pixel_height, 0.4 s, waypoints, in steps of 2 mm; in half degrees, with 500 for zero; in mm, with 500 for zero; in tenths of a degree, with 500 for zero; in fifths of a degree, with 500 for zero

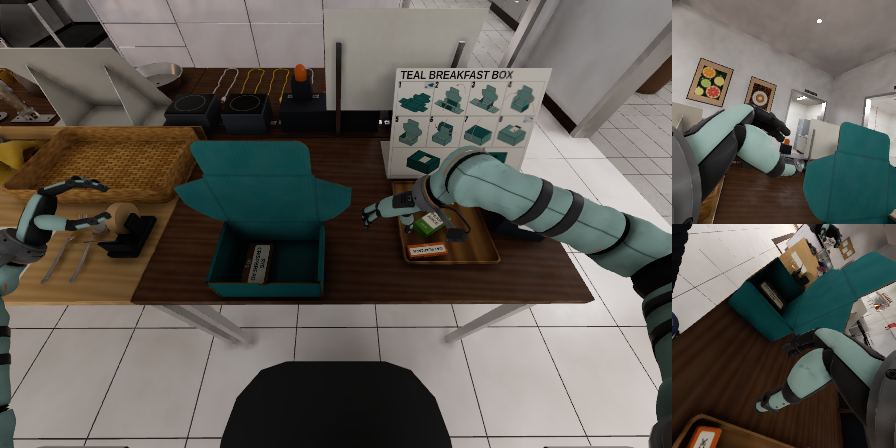R 112 442 301, 3 99 12, -98 1 20, 74, tips 12 -4 104, 17 83 105, 3 83 105. L -413 332 278, 91 19 36, 20 56 -81, 37, tips 13 -14 104, 18 -64 105, 4 -64 105. Base. Head 0 47. Camera 1350, 0 82 57, 100 0 0

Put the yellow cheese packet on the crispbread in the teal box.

R432198451509515496501i500500500m500500500 L099201509500500500501t500500500i500500500m500500500 B500500500
